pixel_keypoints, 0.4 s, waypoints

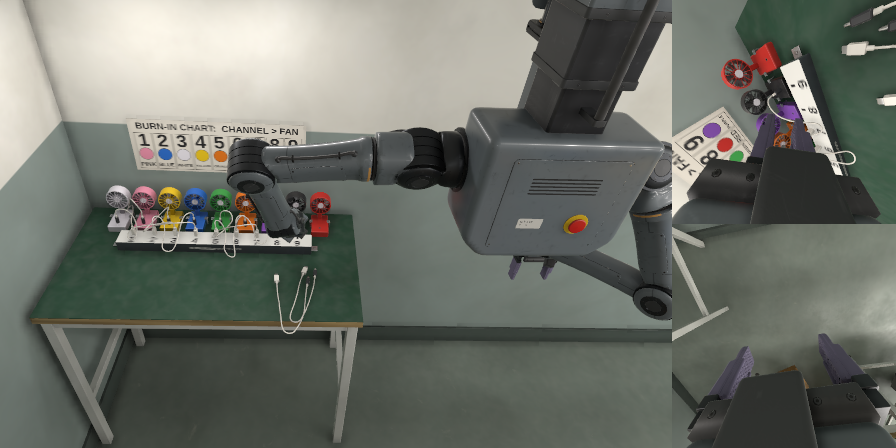R 599 156 1467, -7 77 63, 100 1 9, 94. L -136 11 1512, -6 6 100, -61 79 -8, 26. Base. Camera 1133, 7 -77 -63

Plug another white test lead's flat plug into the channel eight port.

R703530500 L458526509456526510468517506 B500500500
